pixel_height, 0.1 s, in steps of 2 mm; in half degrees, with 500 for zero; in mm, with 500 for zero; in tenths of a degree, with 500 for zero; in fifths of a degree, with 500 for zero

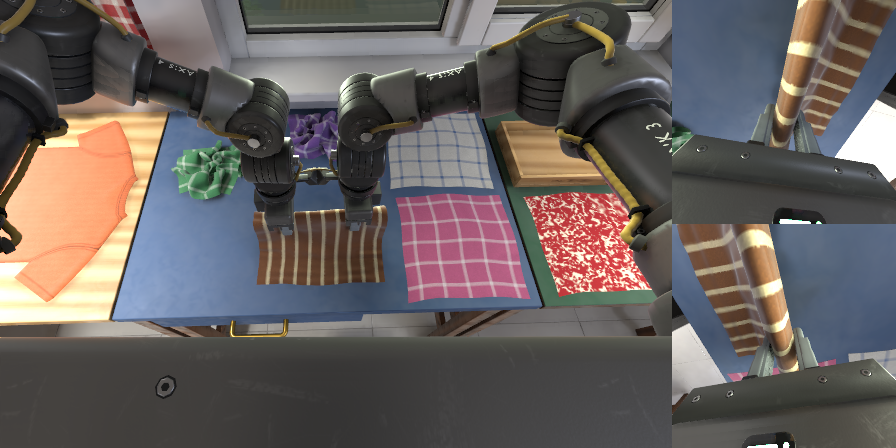R 38 617 341, -1 100 0, -7 0 100, 27. L -104 616 331, 0 100 0, 7 0 -100, 27. Base. Head 0 62. Camera 1475, 0 88 47, 100 0 0

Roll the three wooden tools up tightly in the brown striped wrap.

R352198443500500500497 L285202443500500500496 E499500
